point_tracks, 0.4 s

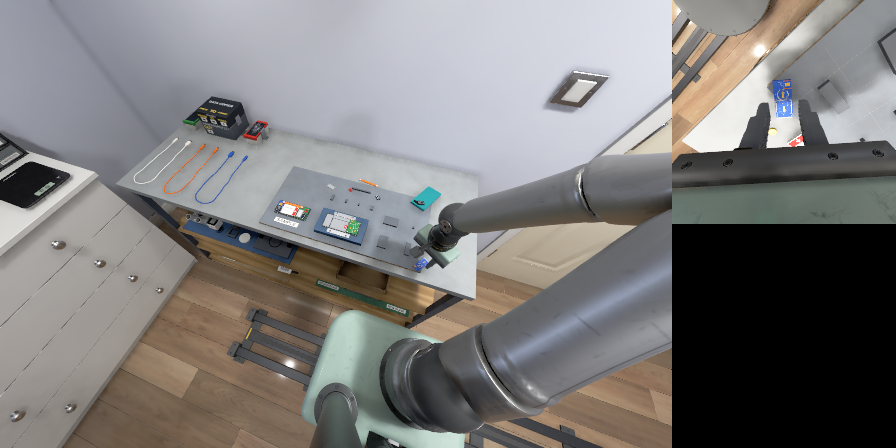R 271 109 706, 0 53 85, -57 -70 44, 31. Base. Camera 707, 0 -53 -85
0: (438.5, 240.4, 0.605)
1: (429.6, 265.2, 0.695)
2: (417.4, 252.4, 0.717)
base: (0.000, 0.000, 0.000)

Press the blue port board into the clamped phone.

0: (437.8, 241.5, 0.609)
1: (429.1, 266.0, 0.700)
2: (417.0, 253.2, 0.722)
